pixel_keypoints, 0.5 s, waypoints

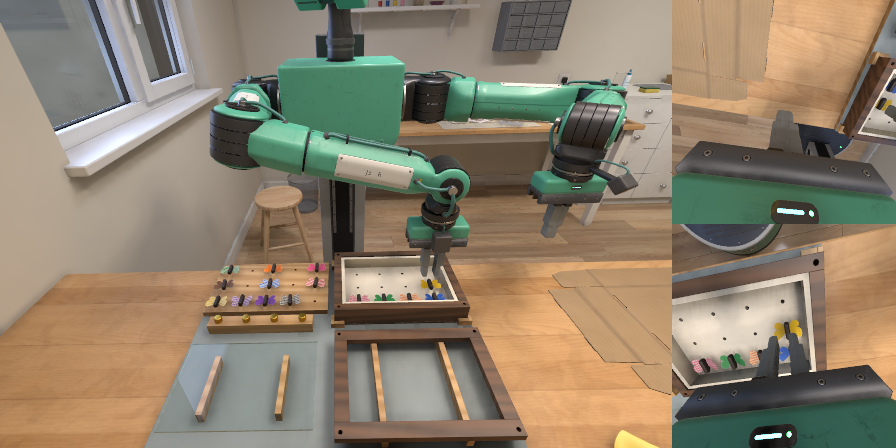R 201 97 680, 2 85 53, 100 -2 -1, 14. L 428 13 641, 3 85 53, -100 3 0, 0. Base. Camera 528, -3 -85 -53

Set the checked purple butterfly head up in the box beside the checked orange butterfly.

R547486469536560472552559472 L732426500703508500716508500 B500500500
